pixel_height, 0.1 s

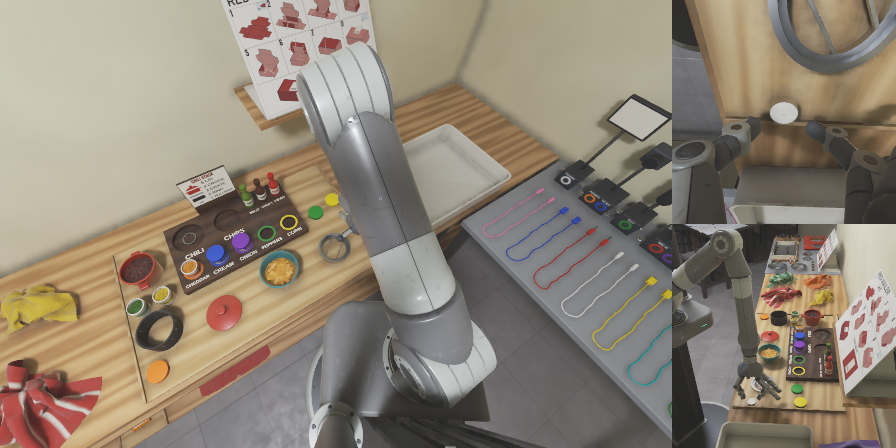R 114 860 457, 20 97 13, -53 0 85, 50, tips 0 -38 176, 30 125 157, 0 36 178, -30 124 157. Base. Camera 922, 0 86 51, 100 0 0

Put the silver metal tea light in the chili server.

R367235061500500500501t500500500i500500500m500500500r500500500 B500500500
